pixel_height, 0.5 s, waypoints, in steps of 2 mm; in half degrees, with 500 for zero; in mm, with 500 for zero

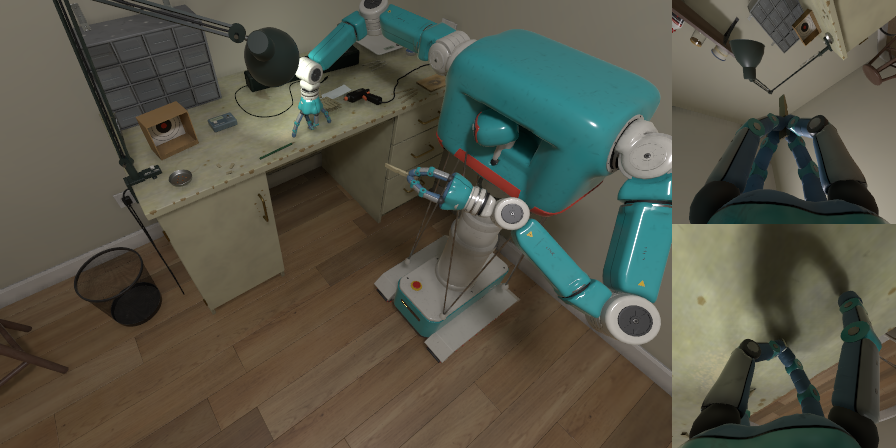R -84 773 1100, 0 100 1, 57 1 -82, 0, tips 0 -7 122, 76 0 122, 0 -1 119, -75 0 122. L 176 546 591, -89 -7 45, -3 99 10, 3, tips 0 8 123, 6 0 123, 0 -9 123, -5 0 123. Camera 1540, 0 77 64, 100 -1 0

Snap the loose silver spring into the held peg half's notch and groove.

R311127382t500504498i508500495m500498498r493500496 L412176497500500500497t502477482i470499474m503536465r535499466
